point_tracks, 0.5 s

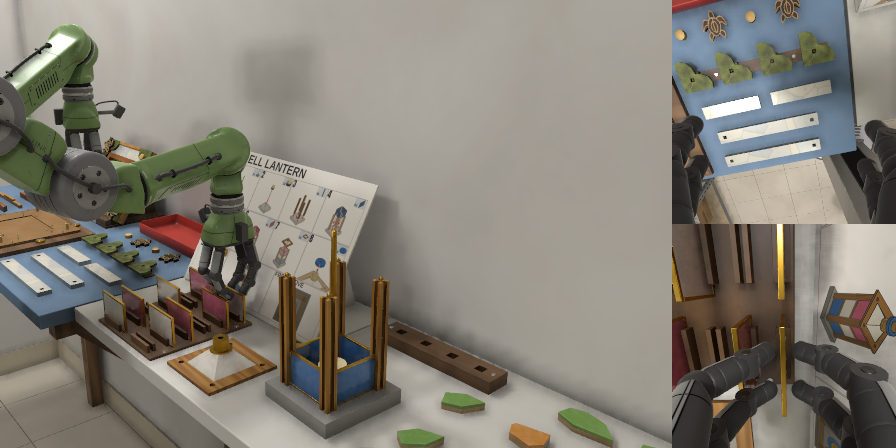R -195 118 1269, -1 95 30, 74 -20 64, 13, tips 18 -14 147, 18 14 147, -18 14 147, -18 -14 147. L -524 -109 1437, -1 95 30, 47 27 -84, 126, tips 18 74 147, 18 -74 147, -18 -74 147, -18 74 147. Base. Camera 561, 1 -95 -30
0: (227.1, 224.8, 1.232)
1: (222.0, 289.0, 1.258)
2: (236.9, 284.4, 1.279)
3: (0.018, -0.014, 0.147)
4: (0.018, 0.014, 0.147)
5: (-0.018, 0.014, 0.147)
6: (-0.018, -0.014, 0.147)
10: (79.0, 113.7, 1.401)
11: (90.8, 178.8, 1.376)
12: (79.3, 164.2, 1.499)
13: (0.018, 0.074, 0.147)
14: (0.018, -0.074, 0.147)
15: (-0.018, -0.074, 0.147)
16: (-0.018, 0.074, 0.147)
base: (0.000, 0.000, 0.000)

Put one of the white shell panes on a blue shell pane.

0: (227.1, 224.8, 1.232)
1: (224.9, 288.1, 1.262)
2: (234.0, 285.3, 1.275)
3: (0.018, -0.006, 0.147)
4: (0.018, 0.006, 0.147)
5: (-0.018, 0.006, 0.147)
6: (-0.018, -0.006, 0.147)
10: (79.1, 113.8, 1.401)
11: (90.8, 178.8, 1.376)
12: (79.3, 164.2, 1.499)
